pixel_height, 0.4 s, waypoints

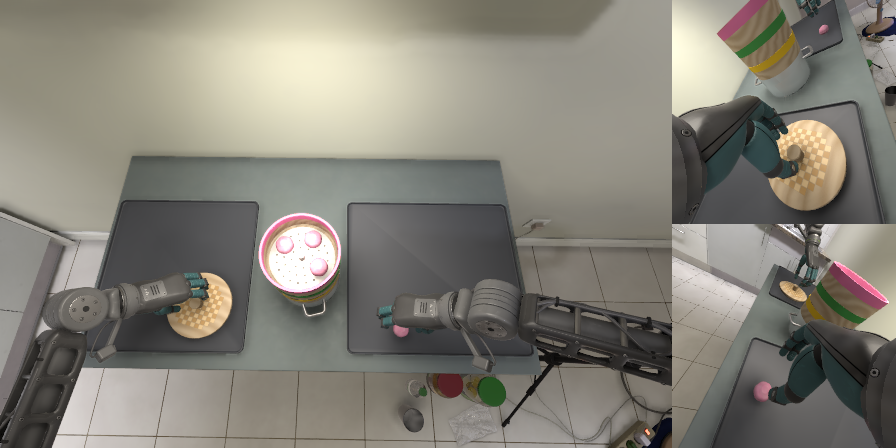R 144 717 46, -2 99 -10, -98 0 22, 55, tips 15 12 124, 24 82 126, 7 82 125, -10 40 66. L -334 743 99, 0 100 0, -87 0 -49, 47, tips 15 -15 124, 21 -78 125, 3 -77 125, -12 -78 122. Base. Head 0 69. Camera 817, 0 93 36, 100 0 0

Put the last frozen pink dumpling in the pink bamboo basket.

R404327060500496500501t500500500i500500500m500500500r500500500 L188301075500500500499t500500500m500501500r500499500
